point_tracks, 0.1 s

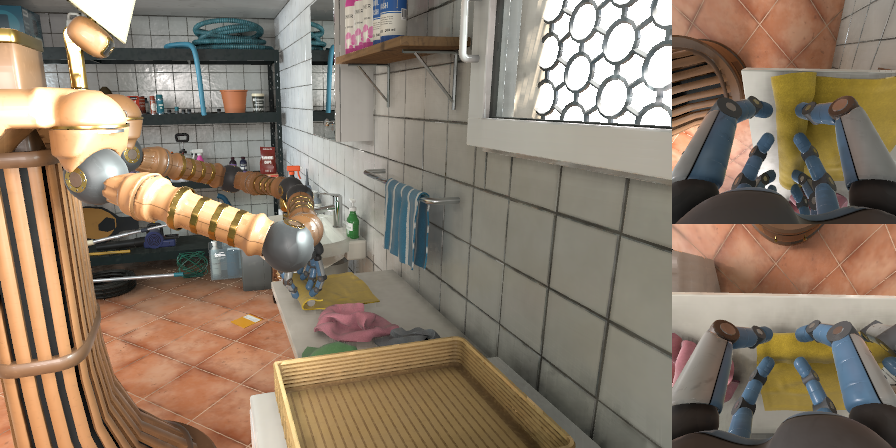R -103 198 1471, 1 97 25, 49 -22 84, 52, tips 0 -36 179, 36 0 178, 0 36 178, -35 0 178. L -141 163 1608, 1 97 25, 49 -22 84, 52, tips 0 35 178, 36 0 179, 0 -36 179, -36 0 179. Base. Camera 611, -1 -97 -25
0: (300.3, 250.4, 1.440)
1: (294.7, 292.0, 1.440)
2: (307.8, 284.0, 1.501)
3: (0.000, -0.036, 0.179)
4: (0.036, 0.000, 0.178)
5: (0.000, 0.036, 0.178)
6: (-0.035, 0.000, 0.178)
10: (291.6, 237.4, 1.578)
11: (298.7, 268.7, 1.638)
12: (286.5, 275.3, 1.578)
13: (0.000, 0.035, 0.178)
14: (0.036, 0.000, 0.179)
15: (0.000, -0.036, 0.179)
16: (-0.036, 0.000, 0.179)
base: (0.000, 0.000, 0.000)

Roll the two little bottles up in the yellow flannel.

0: (303.5, 250.4, 1.443)
1: (296.4, 291.7, 1.441)
2: (309.5, 284.3, 1.503)
5: (0.000, 0.037, 0.179)
10: (294.8, 237.7, 1.581)
11: (300.2, 269.3, 1.640)
12: (288.0, 275.3, 1.579)
13: (0.000, 0.036, 0.178)
16: (-0.035, 0.000, 0.179)
